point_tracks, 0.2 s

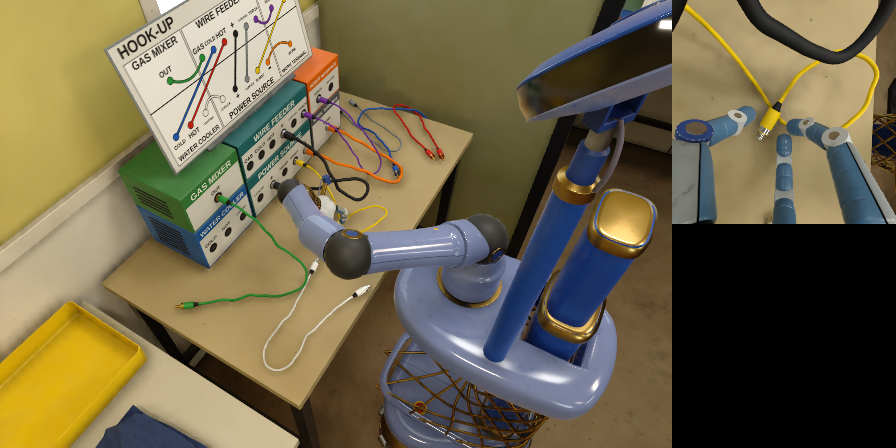R 4 -5 1396, 45 28 85, 62 58 -53, 29, tips 0 -43 147, 10 6 146, -10 6 147. Base. Camera 1911, -4 -64 -76
0: (316.5, 208.6, 1.295)
1: (331.1, 216.4, 1.409)
2: (341.5, 226.0, 1.383)
3: (0.000, -0.043, 0.147)
4: (0.010, 0.006, 0.146)
5: (-0.010, 0.006, 0.147)
base: (0.000, 0.000, 0.000)

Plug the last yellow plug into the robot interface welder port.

0: (316.9, 212.1, 1.314)
1: (332.1, 220.2, 1.427)
2: (341.6, 230.1, 1.401)
5: (-0.010, 0.007, 0.147)
